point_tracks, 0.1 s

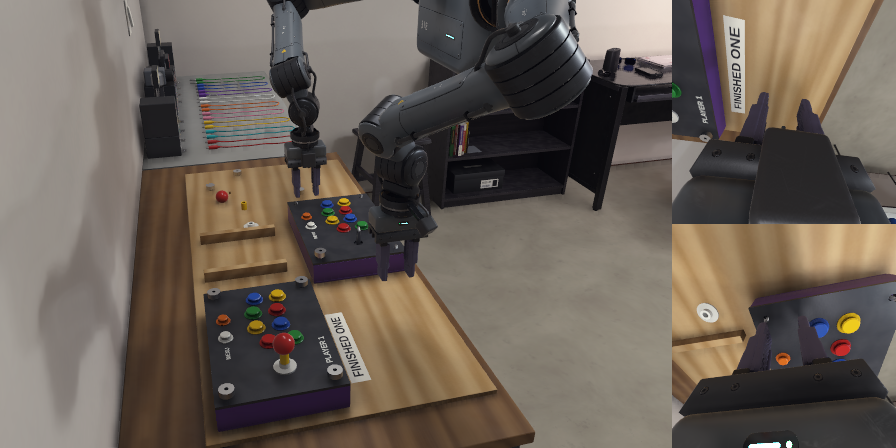R -74 -84 1495, 0 89 46, 97 -11 22, 37. L 109 83 1086, 0 89 46, 97 -12 22, 40. Base. Camera 720, 0 -89 -46
0: (304.1, 143.6, 1.440)
1: (294.1, 190.5, 1.489)
2: (316.3, 188.2, 1.501)
10: (398.0, 209.4, 1.031)
11: (410.6, 266.7, 1.093)
12: (379.2, 271.1, 1.080)
base: (0.000, 0.000, 0.000)

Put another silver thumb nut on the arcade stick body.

0: (301.1, 139.1, 1.501)
1: (291.6, 184.3, 1.550)
2: (313.0, 182.1, 1.562)
10: (398.1, 209.2, 1.031)
11: (410.8, 266.5, 1.093)
12: (379.4, 271.0, 1.080)
